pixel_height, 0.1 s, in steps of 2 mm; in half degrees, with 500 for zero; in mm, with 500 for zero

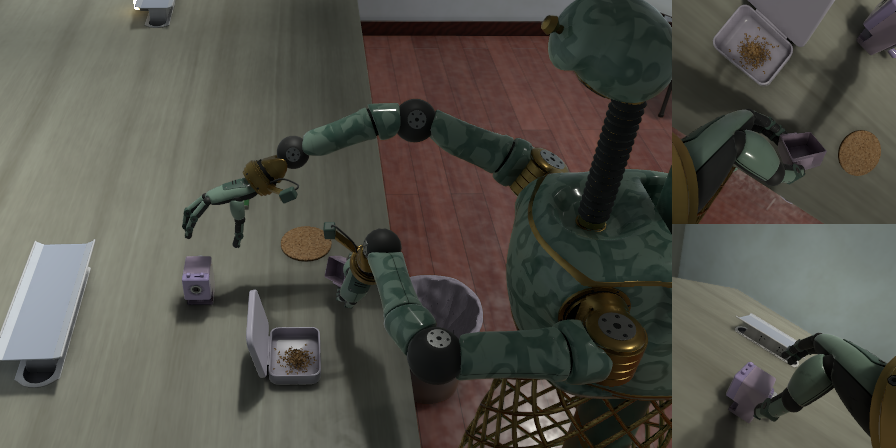R -195 841 956, -26 90 -35, -96 -29 -4, 70, tips 13 -2 104, 18 81 105, 3 81 106. L 38 894 925, -8 46 88, 19 -86 47, 40, tips 13 -16 104, 18 -68 105, 4 -69 105. Camera 1719, 1 65 76, 100 -2 0

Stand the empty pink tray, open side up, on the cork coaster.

R229230443496487495501t500500500i500500500m500501500 L348267413494509515485t501474492i499517497m500510498
